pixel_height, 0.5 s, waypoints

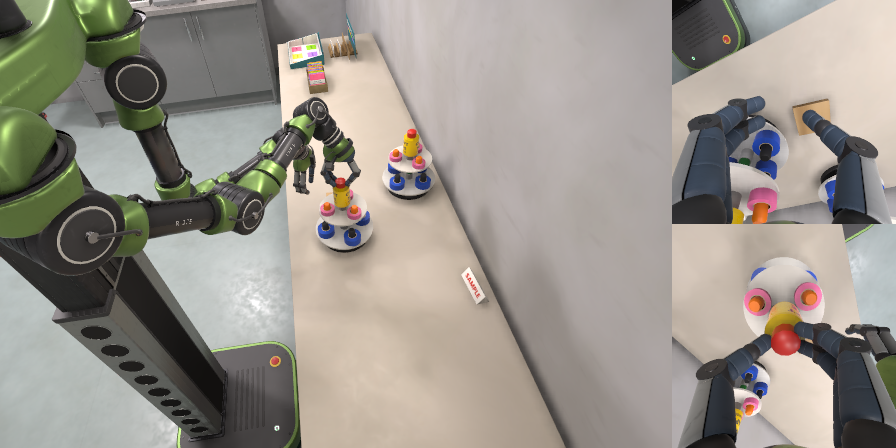R -44 797 916, -1 100 0, -97 -1 25, 23, tips 0 -21 144, 12 19 145, -12 20 146. L -167 912 1040, 0 100 0, 36 0 93, 41, tips 0 30 146, 12 -29 147, -12 -28 146. Base. Camera 1044, -5 73 68, 100 7 0

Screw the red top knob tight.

R340180247498577499501t500499500i500502500m500502500 L306184131500500500499t500500499i500500500m500500500 B500500500
